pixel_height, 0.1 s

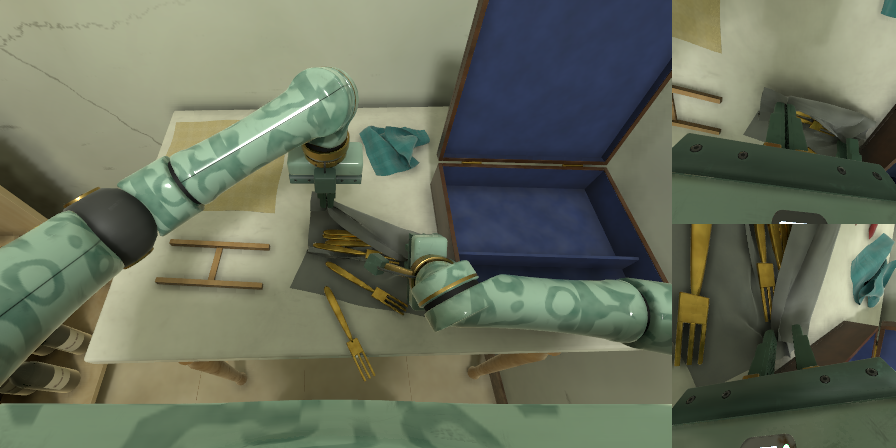R 138 534 263, 0 77 63, 1 -63 77, 22. L -16 470 344, -1 100 1, 100 1 0, 2. Base. Head 0 58. Camera 566, 0 85 53, 100 0 0

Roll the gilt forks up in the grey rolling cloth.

R410256030500500500498 L326199096500500500501
